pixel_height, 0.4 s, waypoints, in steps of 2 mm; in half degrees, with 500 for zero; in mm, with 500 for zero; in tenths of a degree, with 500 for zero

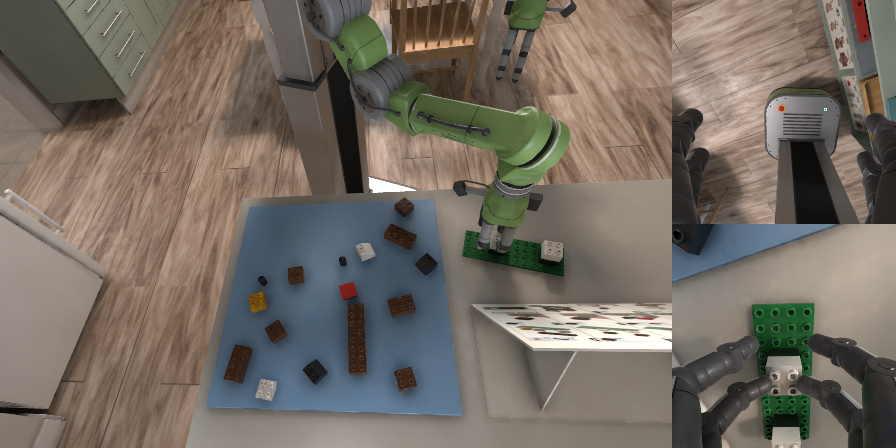R 228 652 384, 0 100 -1, 31 1 95, 39, tips 18 -28 146, 18 28 147, -18 18 143, -18 -18 143. L 372 578 843, 0 100 0, -43 0 -90, 126, tips 18 74 147, 18 -74 147, -18 -74 147, -18 74 147. Base. Camera 1565, -11 83 55, 99 13 0

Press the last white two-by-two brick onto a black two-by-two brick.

R490233458501500500499t500500500i500501500m500484495r500516494 L515058493500500500500 B500500500
